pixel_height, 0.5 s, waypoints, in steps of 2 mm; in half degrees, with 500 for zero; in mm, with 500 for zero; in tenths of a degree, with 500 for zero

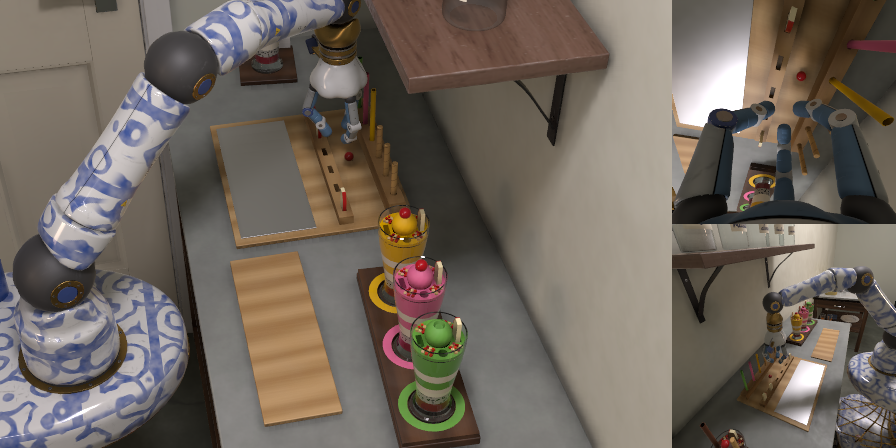R 10 1109 1475, 3 100 3, 100 -2 -3, 25, tips 0 -21 147, 18 10 146, -18 10 147. Base. Camera 2053, 0 67 74, 100 0 0

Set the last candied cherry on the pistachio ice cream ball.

R347142443498481500499t500500500i499500500m500500500 B500500500
